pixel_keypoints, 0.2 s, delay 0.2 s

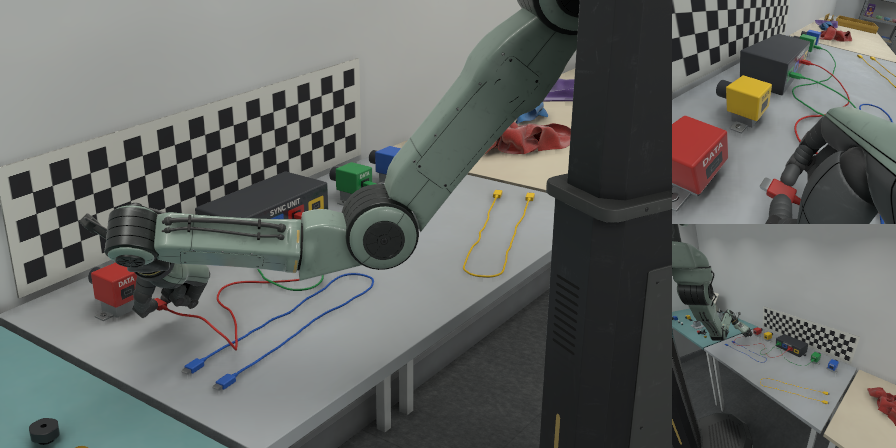R -285 137 1515, -30 75 60, 62 -32 71, 5, tips 24 38 129, 24 69 131, 8 55 75, -14 52 67. Base. Camera 744, -3 -92 -39

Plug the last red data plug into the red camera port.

R323533523304618521313610519t502509497i502491495m500500500r500500500 B500500500
